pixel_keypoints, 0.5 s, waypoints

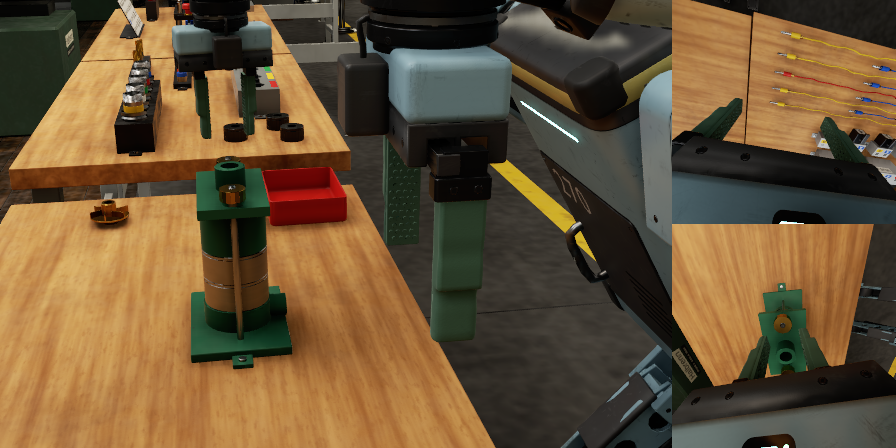R -133 -120 1035, 1 93 36, 96 -12 26, 42. L 48 22 459, 1 93 37, 13 36 -92, 110. Base. Camera 516, -1 -93 -37

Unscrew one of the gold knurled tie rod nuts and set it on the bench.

R384238514366384521416382506 L594226500 B500500500
